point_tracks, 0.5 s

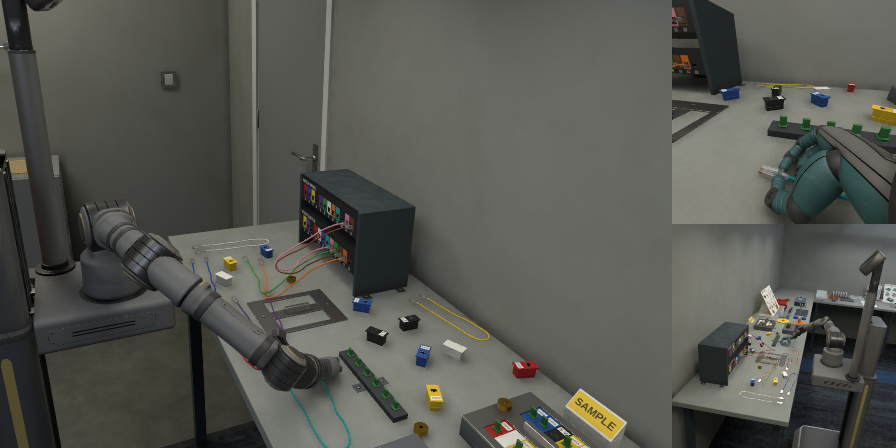R -37 318 1133, -24 44 87, 95 -7 29, 2, tips 15 28 90, 16 47 92, 5 37 58. Base. Camera 706, 5 -93 -36
0: (330.7, 359.6, 1.029)
1: (313.0, 372.3, 1.130)
2: (322.7, 370.8, 1.136)
3: (0.015, 0.028, 0.090)
4: (0.016, 0.047, 0.092)
5: (0.005, 0.037, 0.058)
base: (0.000, 0.000, 0.000)

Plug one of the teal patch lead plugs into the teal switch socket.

0: (331.9, 352.6, 1.018)
1: (314.1, 363.6, 1.121)
2: (323.4, 362.3, 1.127)
3: (0.016, 0.043, 0.082)
4: (0.018, 0.032, 0.082)
5: (0.005, 0.037, 0.054)
